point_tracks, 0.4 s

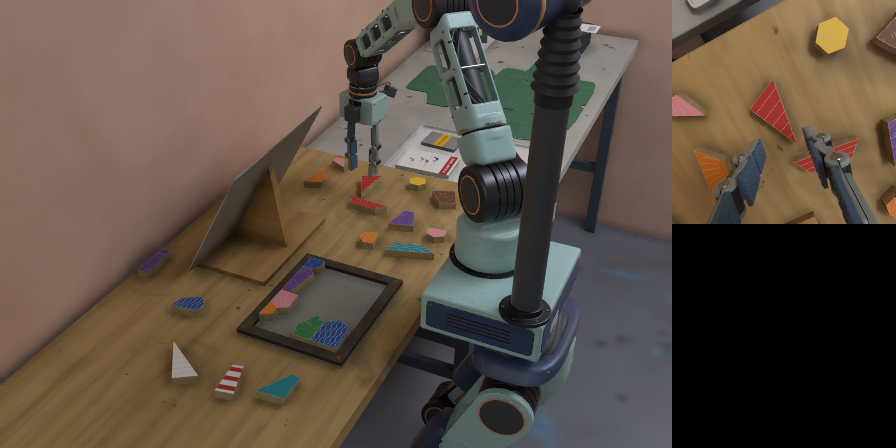R 64 -143 2099, 2 85 53, 79 31 -53, 48. Base. Camera 1086, -1 -84 -54
0: (361.9, 117.1, 2.035)
1: (350.7, 159.2, 2.117)
2: (373.4, 167.1, 2.081)
base: (0.000, 0.000, 0.000)

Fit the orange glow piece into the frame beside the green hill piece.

0: (327.0, 112.3, 2.069)
1: (317.1, 153.5, 2.151)
2: (338.5, 161.7, 2.114)
